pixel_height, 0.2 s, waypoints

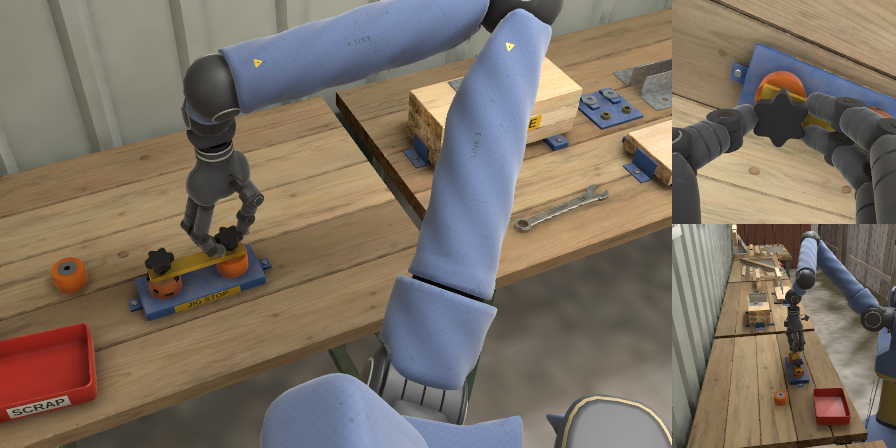R -186 926 899, 0 100 0, -75 0 -66, 38, tips 0 -33 177, 15 27 178, -15 27 178. Base. Camera 1035, 0 71 71, 100 0 0

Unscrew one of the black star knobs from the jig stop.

R226234109500455500485t500506497i500493498m500491497 B500500500
